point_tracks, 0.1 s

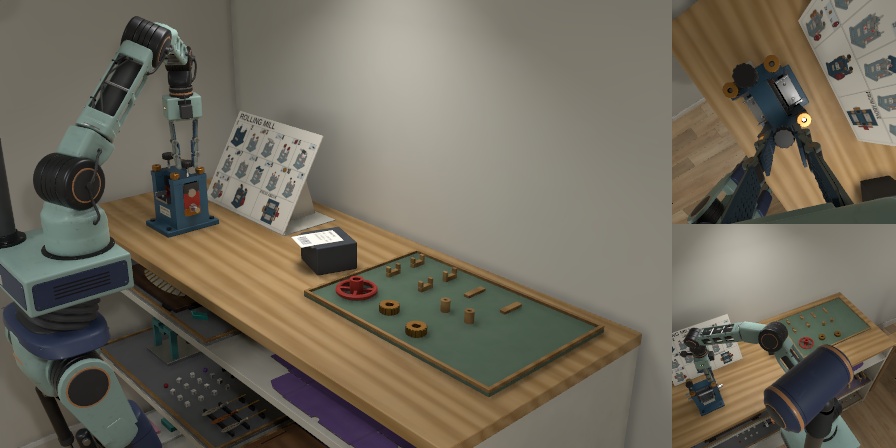R -417 -178 2196, 1 93 37, 91 -16 38, 32. Base. Camera 830, -1 -93 -36
0: (182.1, 116.8, 2.152)
1: (176.1, 160.2, 2.186)
2: (194.6, 157.8, 2.206)
base: (0.000, 0.000, 0.000)

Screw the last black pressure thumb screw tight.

0: (182.0, 116.8, 2.152)
1: (177.1, 159.0, 2.196)
2: (193.3, 159.1, 2.194)
